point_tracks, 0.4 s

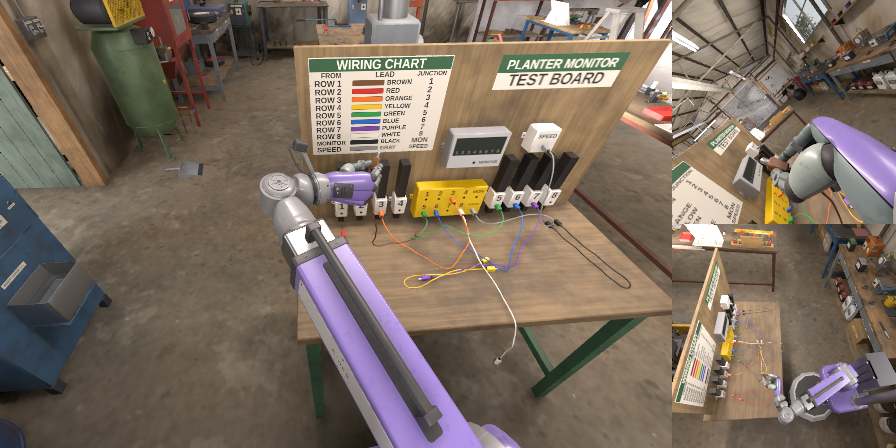R 82 -129 673, 46 -50 74, 89 33 -33, 0, tips 16 38 121, 16 62 122, 7 32 70, -8 29 63, -17 31 56. Base. Camera 1692, 0 -74 -67
0: (348.8, 187.1, 0.585)
1: (367.6, 163.7, 0.676)
2: (375.9, 166.1, 0.670)
3: (0.016, 0.038, 0.121)
4: (0.016, 0.062, 0.122)
5: (0.007, 0.032, 0.070)
6: (-0.008, 0.029, 0.063)
7: (-0.017, 0.031, 0.056)
base: (0.000, 0.000, 0.000)

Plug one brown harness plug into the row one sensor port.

0: (373.3, 181.1, 0.565)
1: (400.6, 155.9, 0.642)
2: (409.1, 159.2, 0.632)
3: (0.020, 0.068, 0.104)
4: (0.022, 0.031, 0.109)
5: (0.007, 0.033, 0.070)
7: (-0.016, 0.031, 0.057)
